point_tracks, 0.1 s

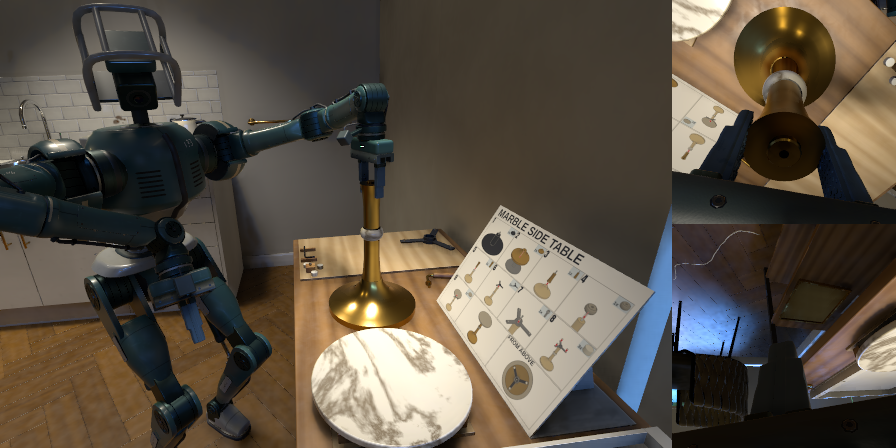R -263 213 705, 38 91 -15, 80 -24 56, 0. L 85 -81 885, 4 94 34, -49 -28 83, 51. Base. Camera 559, -4 -94 -35
0: (177.2, 276.1, 0.723)
1: (191.7, 337.2, 0.700)
2: (202.2, 332.9, 0.711)
10: (370.2, 138.2, 0.844)
11: (362.4, 186.2, 0.915)
12: (379.3, 192.4, 0.856)
base: (0.000, 0.000, 0.000)

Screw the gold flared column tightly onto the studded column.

0: (177.1, 275.9, 0.723)
1: (191.6, 337.0, 0.700)
2: (202.1, 332.7, 0.711)
10: (369.6, 138.6, 0.844)
11: (369.3, 186.3, 0.915)
12: (371.2, 193.0, 0.857)
